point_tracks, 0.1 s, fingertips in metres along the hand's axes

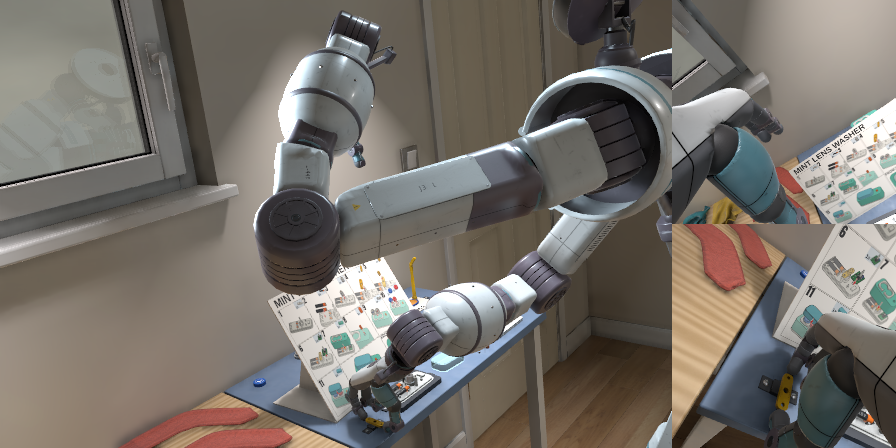R 85 421 1319, 13 96 26, -67 -11 74, 32, tips 24 22 137, 24 94 139, 9 54 93. L -8 -131 1265, 14 96 24, 72 7 -69, 119, tips 22 14 152, 30 -130 154, 6 -130 154. Base. Camera 740, -14 -96 -24
0: (368.9, 371.7, 1.287)
1: (384.3, 426.9, 1.300)
2: (366.7, 418.3, 1.338)
3 thumb: (0.024, 0.022, 0.137)
4 index: (0.024, 0.094, 0.139)
5 middle: (0.009, 0.054, 0.093)
10: (322.6, 98.6, 1.236)
11: (356.8, 158.3, 1.217)
12: (307.4, 158.5, 1.313)
13 thumb: (0.022, 0.014, 0.152)
14 index: (0.030, -0.130, 0.154)
15 middle: (0.006, -0.130, 0.154)
base: (0.000, 0.000, 0.000)

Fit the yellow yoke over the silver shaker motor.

0: (368.4, 371.0, 1.286)
1: (383.2, 425.9, 1.300)
2: (366.7, 417.9, 1.336)
3 thumb: (0.024, 0.025, 0.133)
4 index: (0.025, 0.092, 0.135)
5 middle: (0.009, 0.054, 0.092)
10: (322.4, 98.7, 1.236)
11: (356.6, 158.3, 1.217)
12: (307.2, 158.5, 1.313)
